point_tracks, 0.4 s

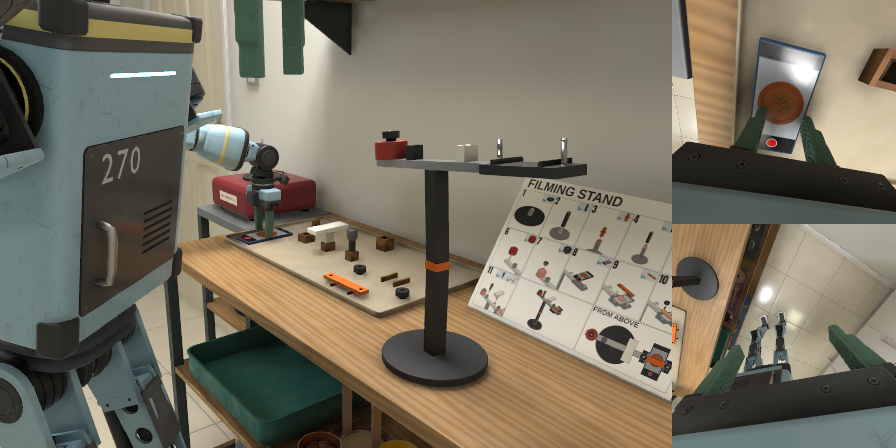R -58 -152 547, 0 96 27, -22 27 -94, 110. L -205 15 1646, -2 97 26, 62 21 -76, 44. Base. Camera 498, 0 -96 -27
0: (269.8, -78.0, 0.514)
1: (293.7, 61.7, 0.608)
2: (249.0, 62.4, 0.486)
10: (262.3, 186.8, 1.615)
11: (269.1, 230.7, 1.622)
12: (257.2, 225.7, 1.670)
base: (0.000, 0.000, 0.000)

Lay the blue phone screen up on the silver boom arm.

0: (269.3, -78.0, 0.514)
1: (293.5, 61.8, 0.608)
2: (248.7, 62.4, 0.486)
10: (249.1, 185.4, 1.589)
11: (260.0, 231.4, 1.583)
12: (241.5, 223.6, 1.659)
